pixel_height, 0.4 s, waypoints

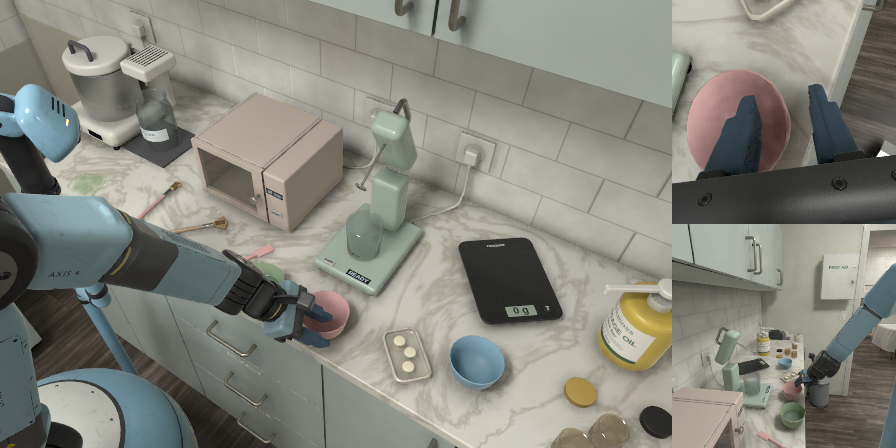R -28 863 536, 64 76 7, -9 17 -98, 40. Camera 927, 0 73 68, 100 0 0

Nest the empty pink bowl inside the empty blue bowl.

R322330060
